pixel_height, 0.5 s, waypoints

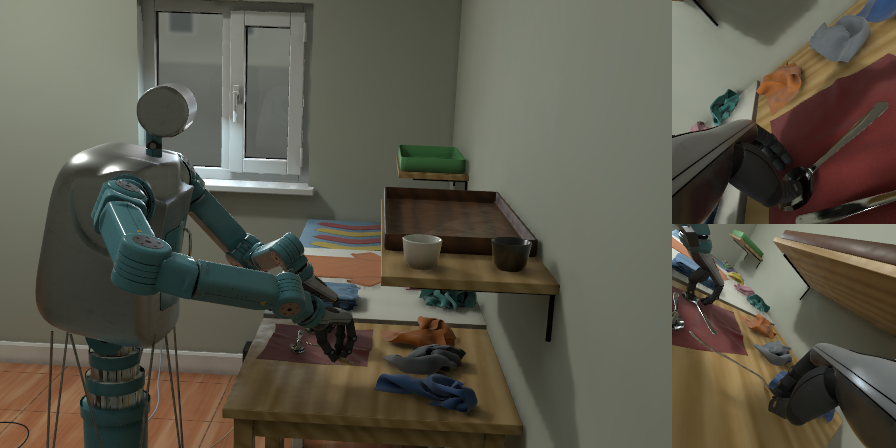R 28 617 1630, 17 96 23, 76 -28 58, 0, tips 15 35 124, 20 48 124, 4 49 124. L -13 692 2014, -6 100 -1, -96 -7 -29, 25, tips 15 -27 124, 21 -67 125, 4 -67 125. Base. Camera 710, 1 21 98, 100 -4 0

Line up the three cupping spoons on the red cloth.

R337352093t500511497i500493497m500496498 L318326018500500500488t500494500i500506500m500507500
